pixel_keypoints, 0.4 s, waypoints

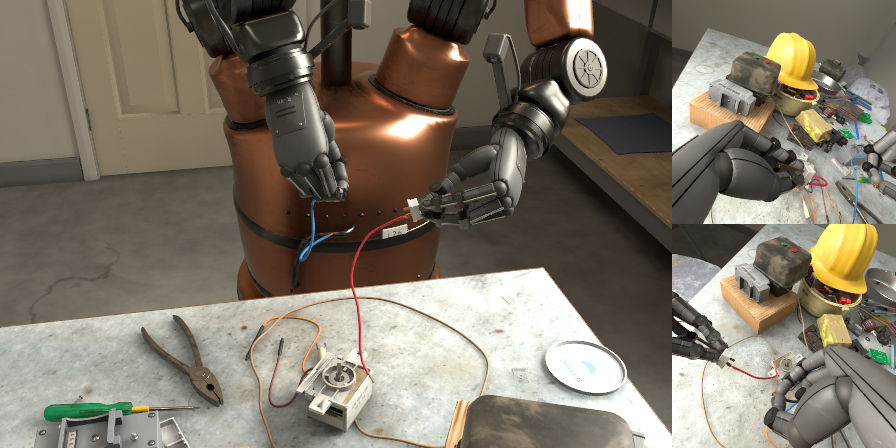R 7 -35 695, 43 60 68, -5 76 -64, 0, tips 14 32 90, 16 43 92, 5 37 56, -8 35 50. L 95 -18 691, -91 41 11, -23 -69 69, 0, tips 13 -34 105, 21 -44 106, 5 -43 105, -8 -36 48. Camera 519, 0 -86 -51

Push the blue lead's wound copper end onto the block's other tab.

R449321500507434502506461498t500502499i500498499m500500500r500500500 L706396500t501493498i499503499m499504498r500500500
